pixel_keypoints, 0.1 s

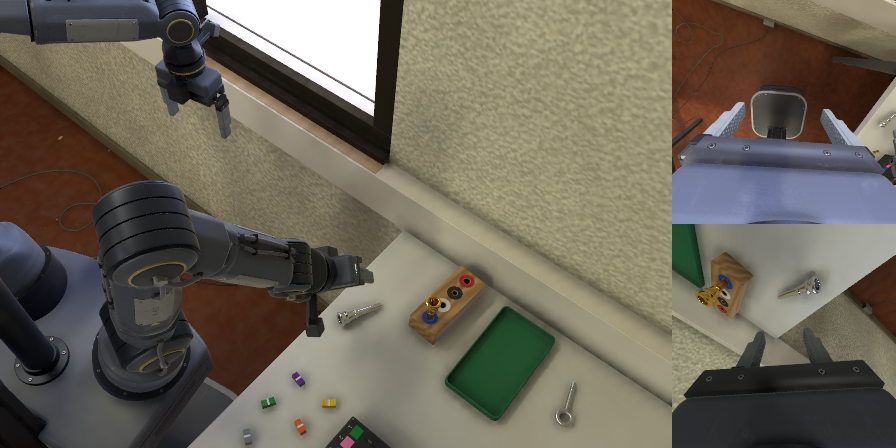R 27 99 1158, 43 16 89, -90 19 40, 55. L -256 -195 1226, 0 60 80, 87 39 -30, 110. Camera 1092, 0 -60 -80

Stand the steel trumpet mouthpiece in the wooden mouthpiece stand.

R478581510531593505495587508 L351267500391361500336325500
